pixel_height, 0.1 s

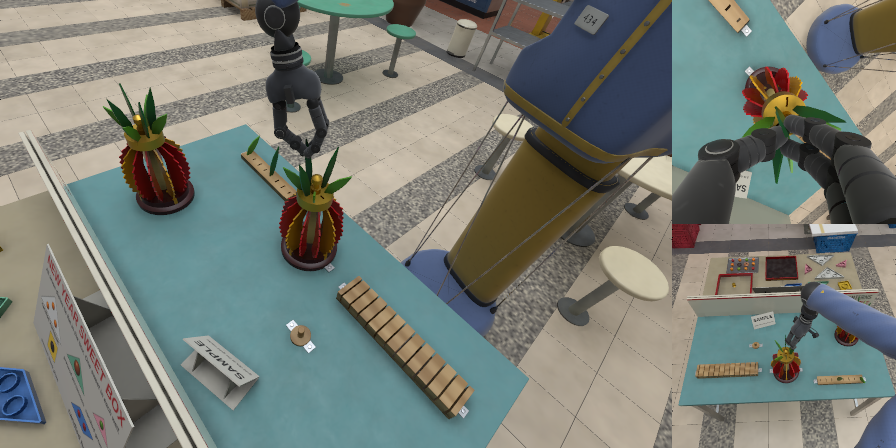R -9 463 621, 25 96 -12, 96 -26 -5, 0, tips 0 -7 176, 15 9 177, -15 6 176. Base. Camera 813, 10 76 65, 99 -13 0

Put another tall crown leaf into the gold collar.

R305147346t500506497i500491496m500497499
